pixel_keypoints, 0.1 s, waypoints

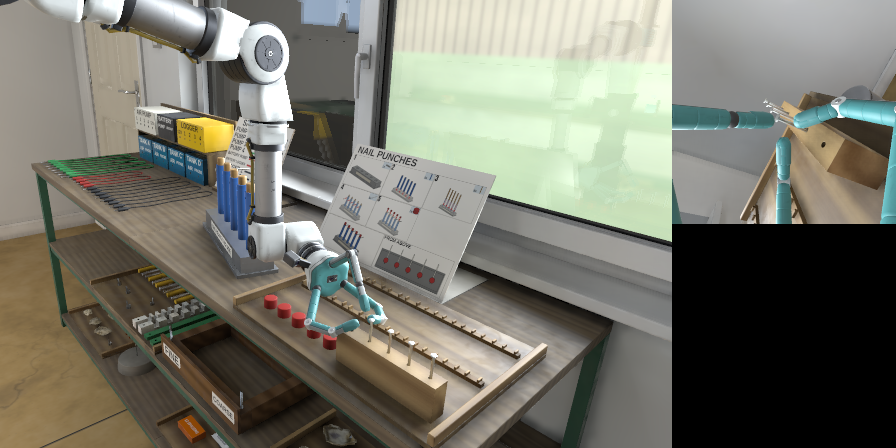R 57 162 766, 46 44 -77, -10 89 44, 22, tips 0 -17 168, 15 9 167, -15 9 168. Base. Camera 509, 4 -94 -34

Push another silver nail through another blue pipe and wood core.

R506600481545644477541680481i500500500m499501500 B500500500
